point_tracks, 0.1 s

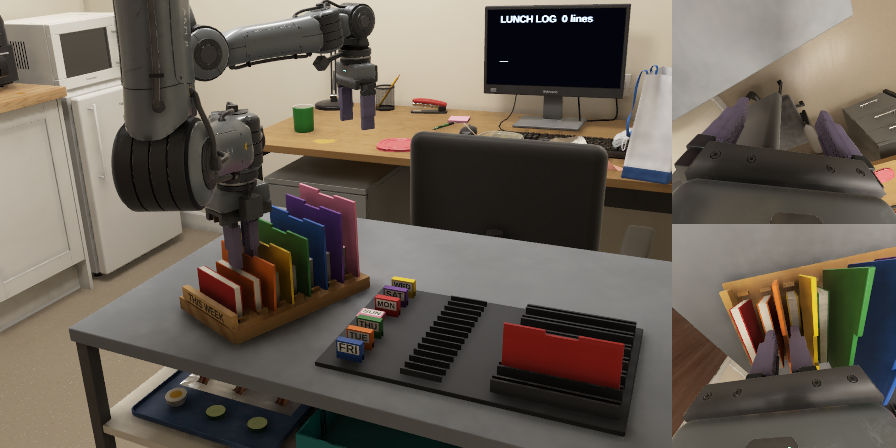R -152 54 1195, 4 93 36, 76 -26 60, 20. L 45 -229 1587, 4 93 36, -42 -31 85, 94. Base. Camera 1410, -4 -93 -36
0: (236.0, 186.6, 1.151)
1: (232.2, 259.7, 1.183)
2: (252.4, 252.6, 1.207)
10: (354.2, 62.4, 1.544)
11: (344.6, 113.3, 1.636)
12: (367.8, 123.2, 1.539)
base: (0.000, 0.000, 0.000)

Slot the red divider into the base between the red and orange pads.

0: (235.8, 184.7, 1.151)
1: (232.0, 257.9, 1.182)
2: (252.3, 250.9, 1.205)
